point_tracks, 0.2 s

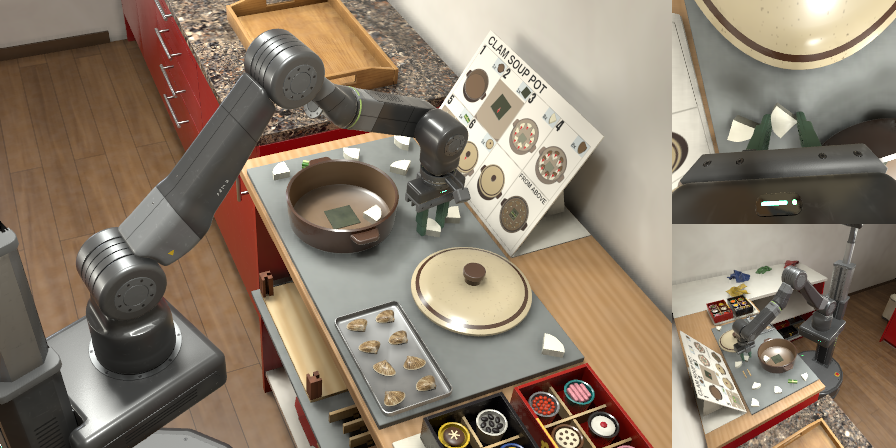R 193 2 1718, -3 75 67, -86 33 -40, 35. Base. Camera 1179, 2 -74 -67
0: (435.8, 178.2, 1.638)
1: (440.6, 219.8, 1.729)
2: (418.5, 228.6, 1.707)
base: (0.000, 0.000, 0.000)

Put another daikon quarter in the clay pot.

0: (436.5, 167.2, 1.622)
1: (440.6, 210.0, 1.712)
2: (419.6, 218.4, 1.691)
